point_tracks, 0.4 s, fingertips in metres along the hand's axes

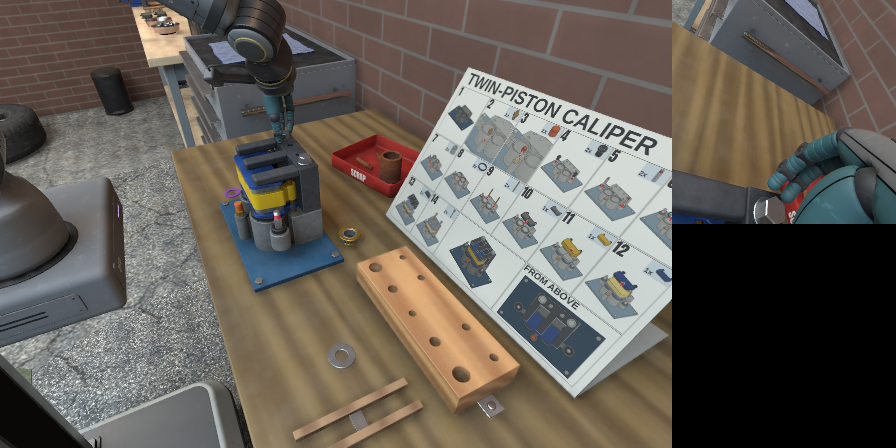R -95 -164 673, 3 79 62, 11 -62 78, 30, tips 13 18 104, 20 60 105, 5 61 105. Base. Camera 457, -3 -79 -62
0: (273.4, 60.0, 0.599)
1: (278.7, 137.0, 0.653)
2: (285.0, 125.1, 0.692)
3 thumb: (0.013, 0.018, 0.104)
4 index: (0.020, 0.060, 0.105)
5 middle: (0.005, 0.061, 0.105)
base: (0.000, 0.000, 0.000)

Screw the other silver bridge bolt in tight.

0: (272.9, 60.2, 0.599)
1: (279.5, 137.1, 0.654)
2: (283.6, 125.1, 0.693)
